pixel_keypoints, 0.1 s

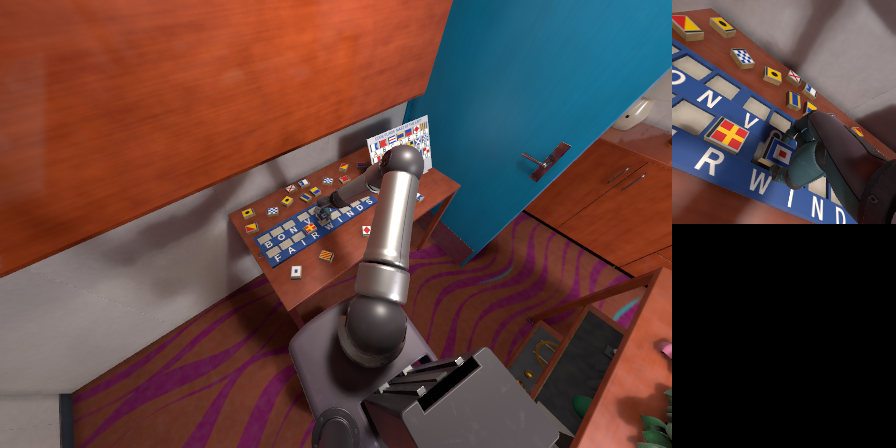R -57 -44 1070, -3 61 79, -58 -66 49, 23, tips 15 20 124, 15 72 125, 7 45 63, -10 43 56, -22 42 51. Base. Camera 901, 0 -59 -81

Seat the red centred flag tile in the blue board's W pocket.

R487460512489489514486483507t501513497i502488498m500500500r500500500l501499500 B500500500
